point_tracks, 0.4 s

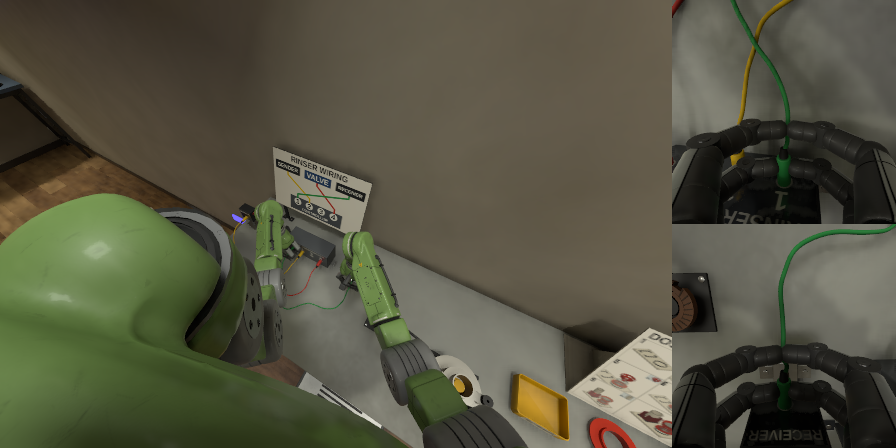R 60 217 830, -1 62 78, -87 -39 30, 0, tips 18 -7 130, 18 5 131, -18 11 130, -18 -11 130. L -198 131 958, 14 68 72, -84 -30 45, 0, tips 19 9 131, 18 -5 131, -18 -11 130, -18 11 129. Base. Camera 877, 0 -60 -80
0: (353.7, 266.5, 0.736)
1: (353.6, 282.9, 0.827)
2: (348.8, 280.4, 0.833)
3: (0.018, -0.007, 0.130)
4: (0.018, 0.005, 0.131)
5: (-0.018, 0.011, 0.130)
6: (-0.018, -0.011, 0.130)
10: (279.8, 235.8, 0.871)
11: (287.1, 252.7, 0.963)
12: (290.6, 254.4, 0.954)
13: (0.019, 0.009, 0.131)
14: (0.018, -0.005, 0.131)
15: (-0.018, -0.011, 0.130)
16: (-0.018, 0.011, 0.129)
base: (0.000, 0.000, 0.000)

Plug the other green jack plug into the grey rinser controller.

0: (354.7, 265.3, 0.738)
1: (358.3, 283.8, 0.824)
2: (346.0, 277.3, 0.839)
3: (0.018, -0.024, 0.131)
4: (0.018, 0.024, 0.130)
5: (-0.018, 0.024, 0.130)
6: (-0.018, -0.024, 0.131)
10: (280.8, 234.7, 0.873)
11: (285.3, 250.4, 0.971)
12: (294.0, 254.6, 0.949)
13: (0.019, 0.022, 0.131)
14: (0.018, -0.024, 0.131)
15: (-0.018, -0.024, 0.131)
16: (-0.018, 0.024, 0.131)
